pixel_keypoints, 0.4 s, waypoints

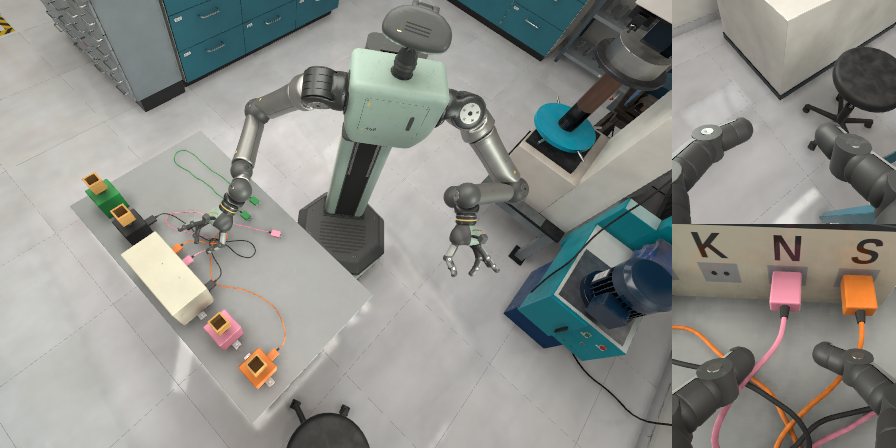R -457 71 1206, -59 79 17, -78 -61 13, 36, tips 0 -28 144, 23 89 140, 0 26 146, -23 91 138. L 392 145 1080, -1 99 13, -99 2 -17, 39, tips 0 29 145, 23 -98 133, 0 -27 146, -23 -102 129. Base. Camera 1220, 14 -45 -88

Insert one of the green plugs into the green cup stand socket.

R390457532391510528373502519t500498500i500513490m500501500r500512492 L627511500615569499635568501t500500500i500496496m500500500r500501500 B500500500
